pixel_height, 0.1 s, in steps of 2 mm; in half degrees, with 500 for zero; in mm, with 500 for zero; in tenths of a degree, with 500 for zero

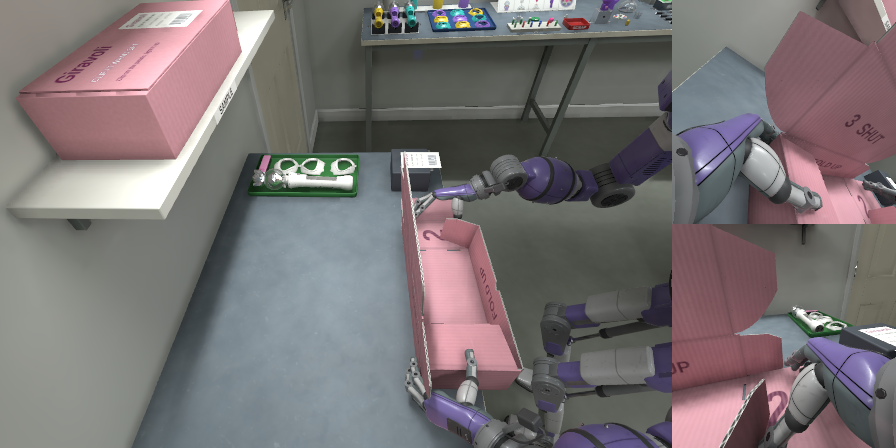R 213 722 659, -41 79 -45, -83 -13 54, 96, tips 15 -17 121, 21 105 125, 4 105 125, -13 106 122. L 153 681 273, 12 34 93, 98 -18 -6, 84, tips 35 3 123, 21 -95 125, 4 -97 125, -13 -98 122. Base. Camera 1552, -5 73 68, 100 6 0

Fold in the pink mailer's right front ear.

R431225414501502501500t503497499i500504498m500504499r500504498 L441365432500500502497t480497502i500501500m500501500r500500500 B500500500
